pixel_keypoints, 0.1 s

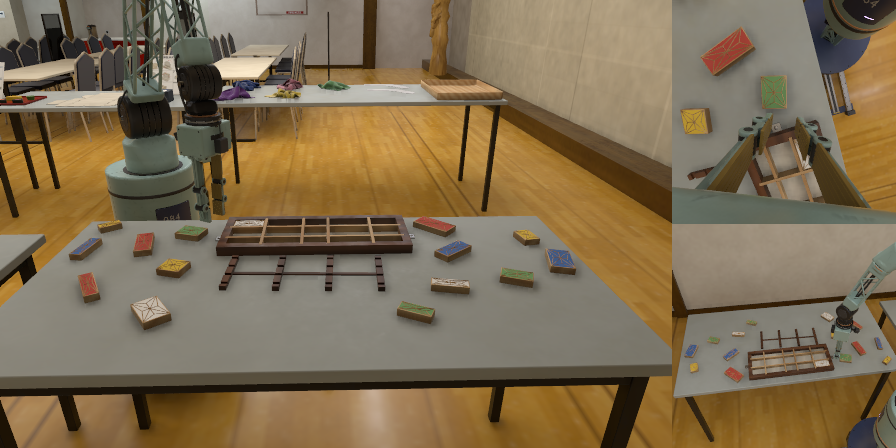R -341 -39 1334, -2 91 40, 42 -36 83, 45. Base. Camera 585, 0 -91 -41

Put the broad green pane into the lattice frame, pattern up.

R357421501353491493371474509 B500500500
